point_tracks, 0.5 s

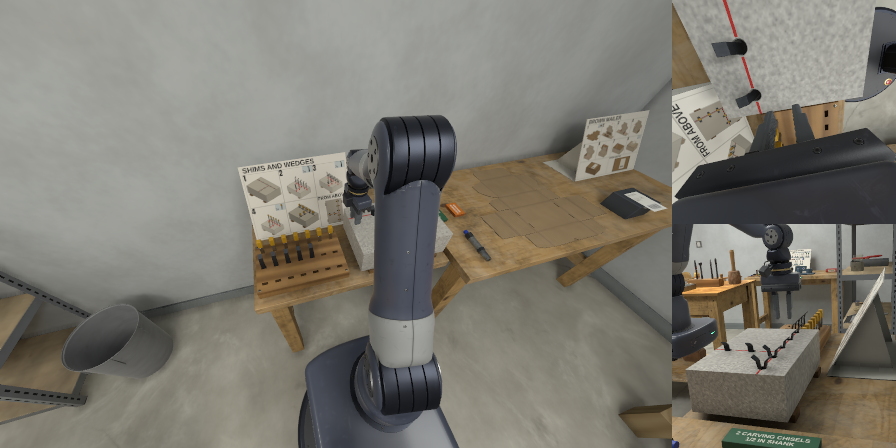R 69 -22 790, 0 67 74, 37 69 -63, 26. Base. Camera 699, 0 -68 -74
0: (356.9, 190.2, 0.702)
1: (351.8, 212.6, 0.805)
2: (357.2, 221.2, 0.776)
base: (0.000, 0.000, 0.000)

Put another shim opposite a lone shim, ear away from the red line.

0: (323.8, 203.6, 0.683)
1: (318.6, 227.9, 0.776)
2: (331.2, 230.8, 0.767)
